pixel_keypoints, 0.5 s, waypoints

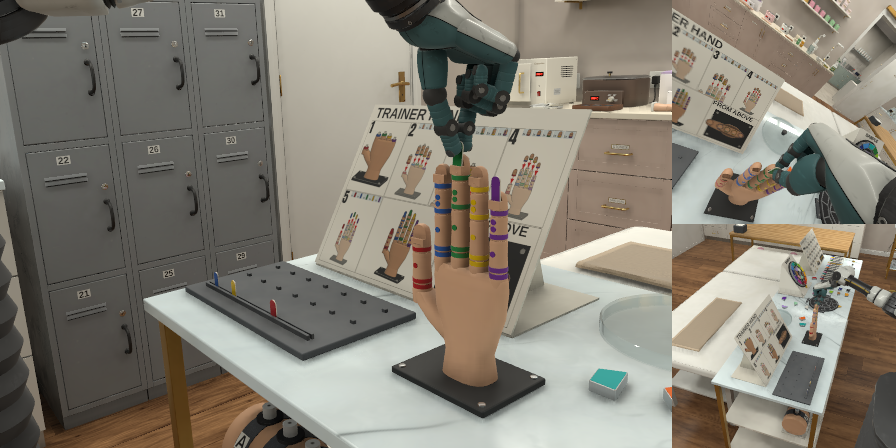R 124 -83 614, 9 94 33, 89 -22 39, 0, tips 16 37 125, 18 51 126, 7 45 62, -10 43 56, -22 42 51. Base. Camera 331, -5 -97 -24

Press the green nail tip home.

R620182499613377497635369502t500493499i498511500m500497509r500498508l501497506 B500499500
